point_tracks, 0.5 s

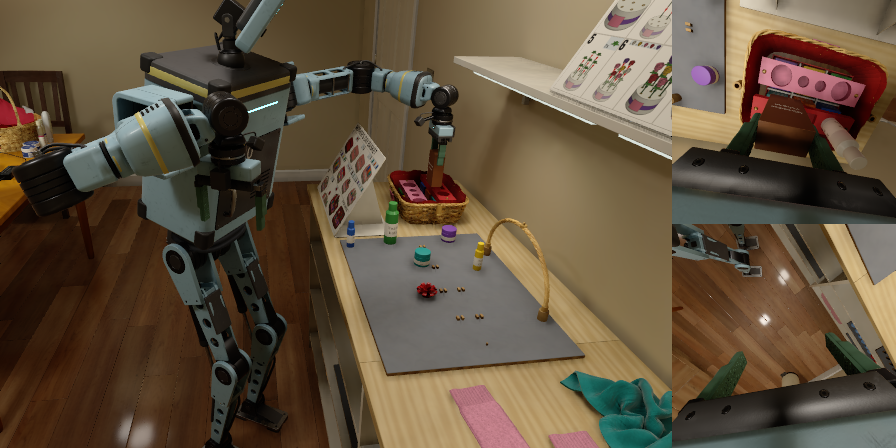R -204 -11 993, -3 90 44, 96 15 -25, 110. L 342 -222 1707, -4 90 44, -13 -44 89, 60. Base. Camera 1576, 3 -90 -44
0: (227.5, 159.7, 0.939)
1: (202.0, 212.7, 1.009)
2: (261.8, 222.7, 0.977)
10: (440.4, 122.6, 1.655)
11: (432.4, 153.8, 1.742)
12: (439.6, 161.4, 1.671)
base: (0.000, 0.000, 0.000)

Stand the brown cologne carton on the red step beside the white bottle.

0: (227.5, 159.8, 0.940)
1: (202.0, 212.8, 1.009)
2: (261.8, 222.8, 0.977)
10: (444.4, 124.9, 1.716)
11: (436.8, 154.9, 1.803)
12: (443.3, 162.1, 1.735)
